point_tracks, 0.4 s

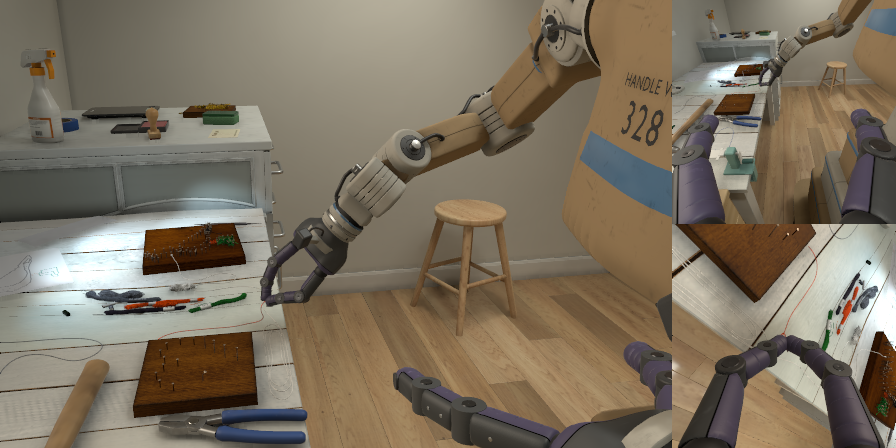R -99 112 928, -67 70 24, -61 -70 37, 0, tips 0 -4 147, 0 7 148. L 117 88 356, -17 -15 97, 98 -7 16, 126, tips 0 75 146, 0 -74 147. Camera 1210, 0 -95 -32
0: (322.6, 241.5, 0.899)
1: (274.9, 300.2, 0.924)
2: (267.6, 290.5, 0.931)
3: (0.000, -0.004, 0.147)
4: (0.000, 0.007, 0.148)
10: (677.7, 487.1, 0.239)
11: (641.7, 358.3, 0.368)
12: (412.9, 384.4, 0.345)
13: (0.000, 0.075, 0.146)
14: (0.000, -0.074, 0.147)

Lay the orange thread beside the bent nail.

0: (296.3, 237.6, 0.865)
1: (255.3, 303.1, 0.894)
2: (244.4, 295.4, 0.892)
3: (0.000, 0.012, 0.139)
4: (0.000, -0.017, 0.136)
10: (678.1, 487.4, 0.239)
11: (642.1, 358.4, 0.368)
12: (413.3, 384.3, 0.345)
